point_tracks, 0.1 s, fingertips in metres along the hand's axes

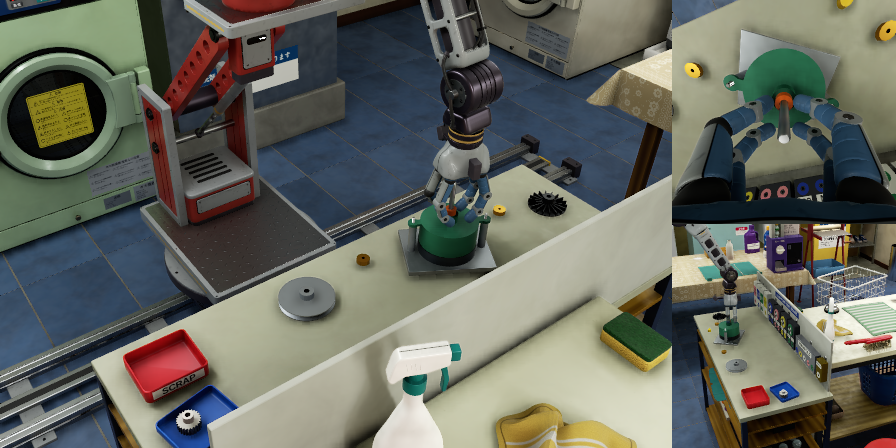R 217 -23 1335, 0 79 61, 94 -21 27, 21, tips 19 -18 147, 18 18 147, -18 18 147, -18 -19 146. Base. Camera 911, 0 -79 -61
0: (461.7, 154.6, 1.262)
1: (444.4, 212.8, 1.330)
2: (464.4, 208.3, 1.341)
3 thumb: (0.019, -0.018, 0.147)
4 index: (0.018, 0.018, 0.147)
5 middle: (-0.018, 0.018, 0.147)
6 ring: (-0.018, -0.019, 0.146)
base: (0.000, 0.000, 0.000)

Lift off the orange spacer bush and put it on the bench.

0: (461.7, 154.3, 1.261)
1: (446.3, 212.2, 1.330)
2: (462.7, 208.5, 1.339)
3 thumb: (0.019, -0.014, 0.147)
4 index: (0.018, 0.015, 0.147)
5 middle: (-0.018, 0.012, 0.147)
6 ring: (-0.018, -0.011, 0.146)
